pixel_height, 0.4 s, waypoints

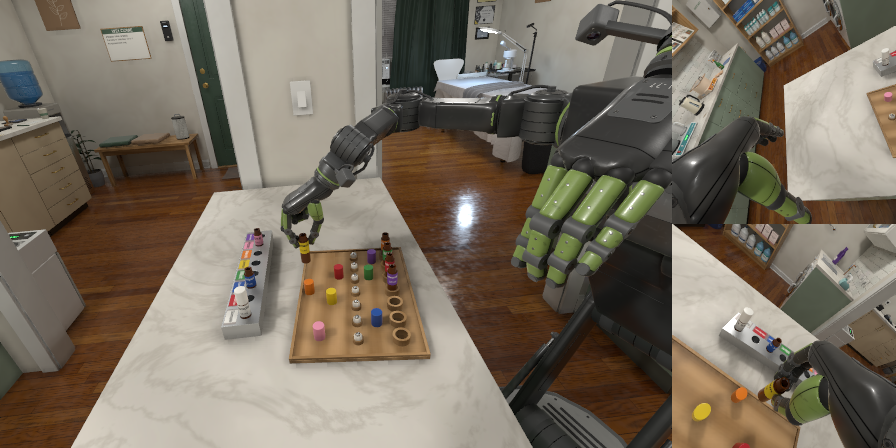R -94 383 645, -4 100 0, -100 -4 -6, 12, tips 14 33 124, 24 63 126, 6 57 124, -10 42 56, -22 41 51. L 205 176 269, 0 100 0, 91 0 41, 96, tips 15 12 123, 21 -106 124, 4 -106 125, -13 -107 122, -28 -104 102. Base. Camera 511, -3 48 88, 100 6 0

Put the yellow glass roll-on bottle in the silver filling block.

R266227140499504501488t502504499i499494498m500499500r500501501l501499500 L575239335 B500500500
